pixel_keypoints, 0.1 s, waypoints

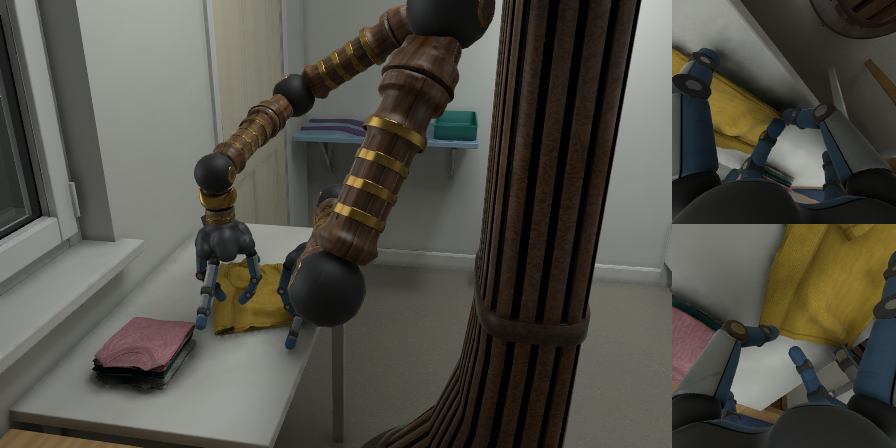R -230 158 1299, 5 92 39, 97 5 -25, 29, tips 0 -24 179, 146 0 158, 0 24 179, -146 0 158. L -83 205 1332, -30 88 37, 95 31 2, 0, tips 0 11 175, 116 0 177, 3 -8 173, -116 0 177. Base. Camera 1521, -1 -92 -38

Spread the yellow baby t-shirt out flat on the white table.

R391513520390583520406586518i500500500m500500500r499500500 L478566501468635500458630500t500483489i500500500m497523483r500500500 B500499500
